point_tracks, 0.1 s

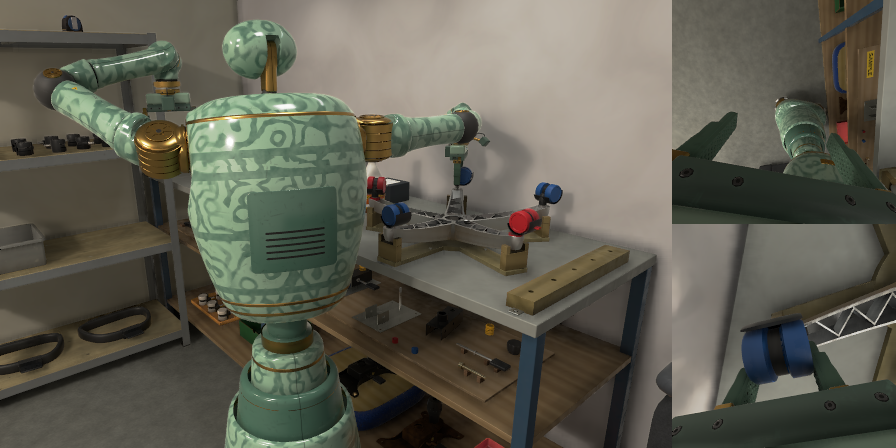R 416 -152 1714, 3 96 29, -34 28 -90, 53. L -453 -239 1399, 2 96 29, 97 -9 23, 110. Base. Camera 495, -2 -96 -29
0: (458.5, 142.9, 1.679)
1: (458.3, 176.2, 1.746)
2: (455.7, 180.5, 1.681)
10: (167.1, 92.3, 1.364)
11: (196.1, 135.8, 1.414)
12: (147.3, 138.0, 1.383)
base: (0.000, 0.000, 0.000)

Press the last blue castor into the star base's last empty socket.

0: (458.1, 147.9, 1.683)
1: (457.8, 181.2, 1.746)
2: (455.6, 185.0, 1.690)
10: (167.1, 92.4, 1.364)
11: (196.1, 135.8, 1.414)
12: (147.3, 138.1, 1.384)
